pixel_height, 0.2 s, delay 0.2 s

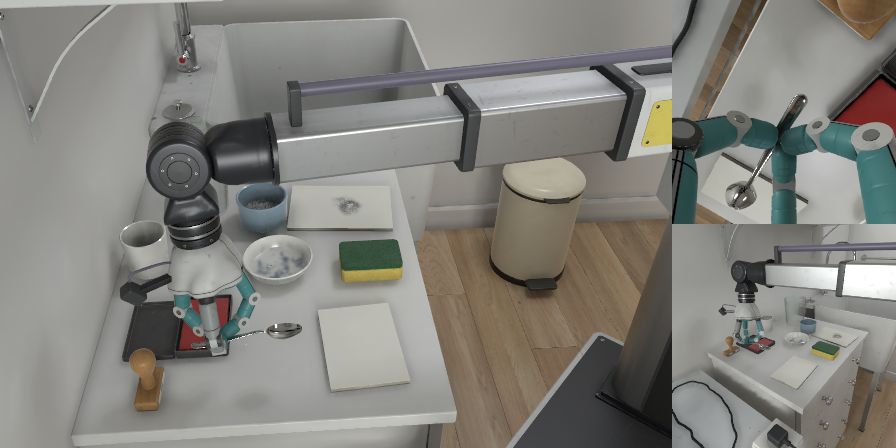R -151 625 592, 10 98 -16, -13 17 98, 4, tips 0 -14 132, 5 4 132, -8 5 132. Camera 699, -1 60 80, 100 1 0

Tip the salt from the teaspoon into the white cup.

R222348057500500500496t500503498i496497497m503499498
